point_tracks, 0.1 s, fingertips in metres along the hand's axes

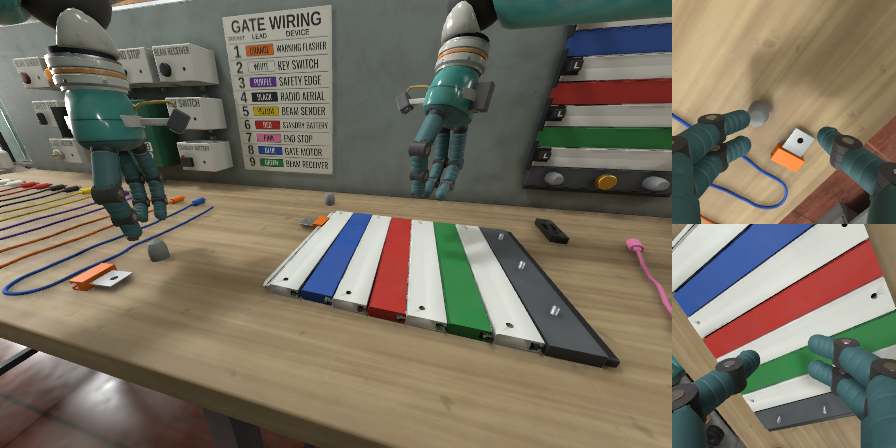R 131 -53 343, -18 96 22, 68 -4 73, 38, tips 0 -28 146, 12 27 146, -12 27 146. L -257 -8 317, 4 93 36, 36 33 -87, 53, tips 0 36 145, 12 -35 147, -12 -34 146. Base. Head 0 24. Camera 1056, 0 -91 -41
0: (450.8, 95.7, 0.317)
1: (418.0, 184.3, 0.322)
2: (434.3, 187.5, 0.364)
3 thumb: (0.000, -0.028, 0.146)
4 index: (0.012, 0.027, 0.146)
5 middle: (-0.012, 0.027, 0.146)
10: (105.5, 117.8, 0.273)
11: (129.9, 226.3, 0.285)
12: (149.2, 209.2, 0.349)
13 thumb: (0.000, 0.036, 0.145)
14 index: (0.012, -0.035, 0.147)
15 middle: (-0.012, -0.034, 0.146)
base: (0.000, 0.000, 0.000)
head: (-0.002, 0.417)

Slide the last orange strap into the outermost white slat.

0: (450.7, 95.6, 0.317)
1: (418.0, 184.3, 0.322)
2: (434.3, 187.4, 0.364)
3 thumb: (0.000, -0.027, 0.145)
5 middle: (-0.012, 0.026, 0.146)
10: (65.0, 115.7, 0.254)
11: (80.6, 233.1, 0.267)
12: (130.1, 210.7, 0.335)
15 middle: (-0.012, -0.035, 0.146)
head: (-0.005, 0.417)
